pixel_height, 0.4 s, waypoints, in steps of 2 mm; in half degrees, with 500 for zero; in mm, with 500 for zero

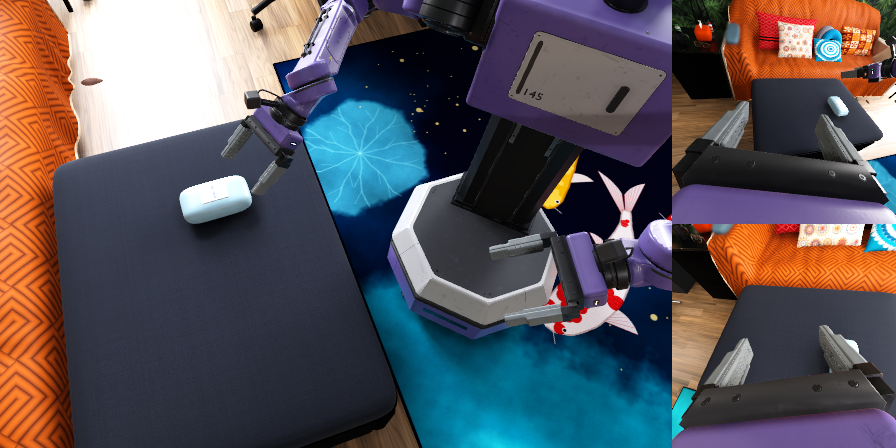R -160 807 559, -62 62 -48, -62 0 79, 94. L 259 683 278, -92 40 -5, -4 3 100, 94. Camera 1592, 2 88 48, 100 -2 0

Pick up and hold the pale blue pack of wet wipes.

R245172326498523503500 L505284454
